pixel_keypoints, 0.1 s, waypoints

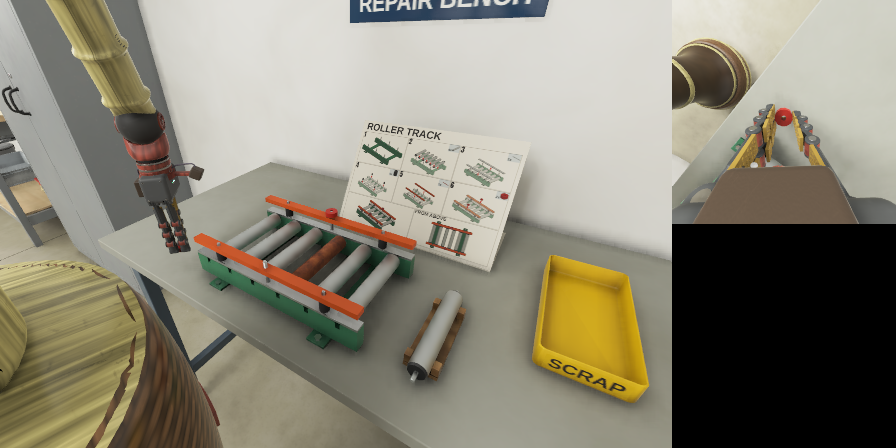R -374 39 782, 4 86 51, -19 -50 85, 27. Camera 498, -3 -85 -52

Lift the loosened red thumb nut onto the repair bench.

R334480525347550529351536520
